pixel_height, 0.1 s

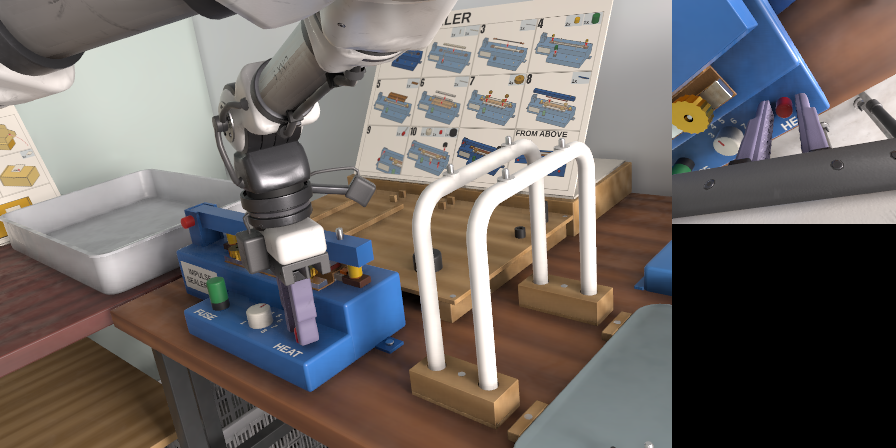R -85 310 577, 0 100 0, 40 0 -92, 24. Base. Camera 328, -5 33 94, 99 15 0

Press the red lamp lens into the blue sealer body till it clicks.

R300324018500500500506 B500500500
